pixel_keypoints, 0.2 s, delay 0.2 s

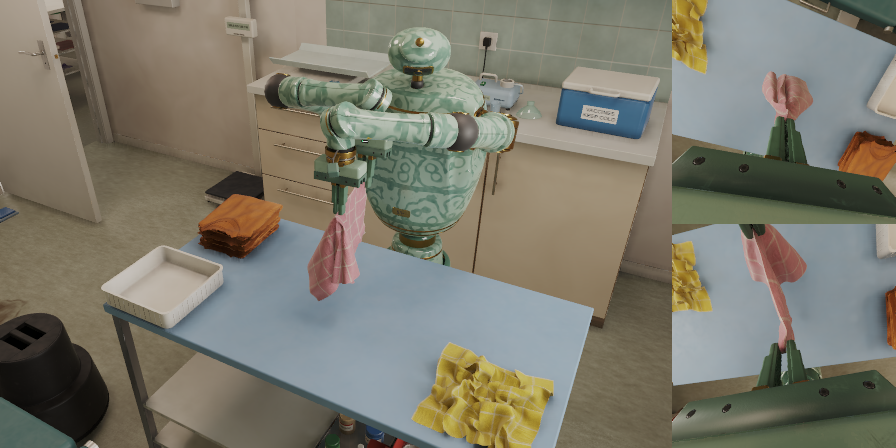R 71 -106 1480, -8 94 32, -90 -21 38, 10. L 8 -36 1365, -2 88 48, -91 -21 36, 2. Base. Camera 1001, -2 -85 -52

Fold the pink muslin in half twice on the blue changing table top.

R532364499531436499523433497 L503403499497472500508476498
